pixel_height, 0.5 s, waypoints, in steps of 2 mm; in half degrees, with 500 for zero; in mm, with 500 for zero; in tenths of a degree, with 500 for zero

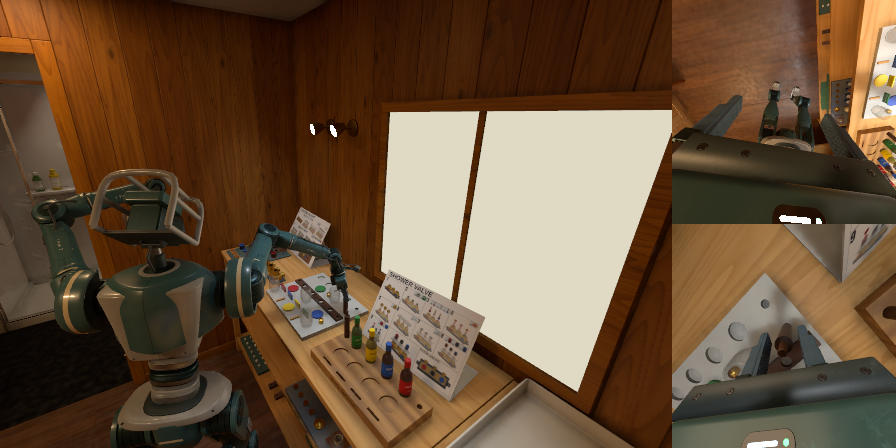R 46 779 1183, 26 97 1, 4 0 -100, 38. L -669 459 1102, 0 100 0, 99 0 16, 110. Base. Camera 893, 0 34 94, 100 0 0

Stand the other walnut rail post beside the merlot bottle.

R345297052501499500462 L165237218 B500500500
